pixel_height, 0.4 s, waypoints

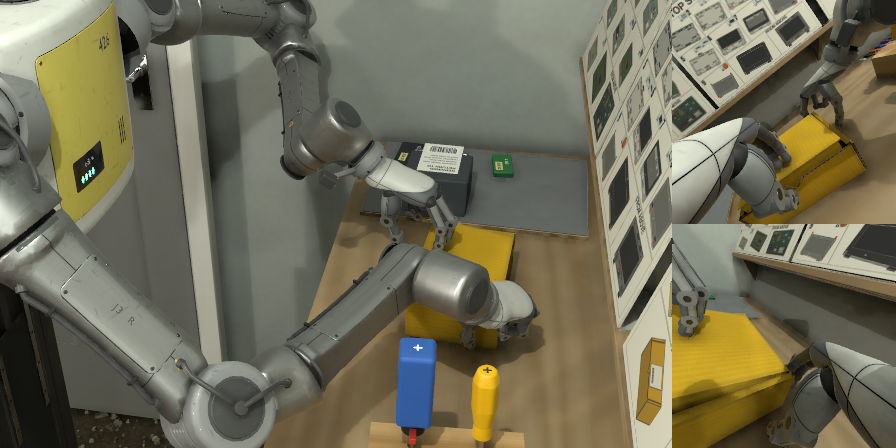R 221 843 1042, -6 94 34, 91 -9 41, 55, tips 13 16 134, 25 86 135, 6 87 135, -11 44 71. L 127 780 1185, 19 98 -5, -95 19 26, 37, tips 14 -24 134, 25 -77 135, 7 -77 134, -10 -43 71. Base. Camera 880, 0 53 85, 100 1 0

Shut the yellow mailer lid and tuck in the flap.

R489331037500500500499t500499500i500500500m500500500r500500500 L415251085505500517501t500500500i500500500m500500501 B500500500
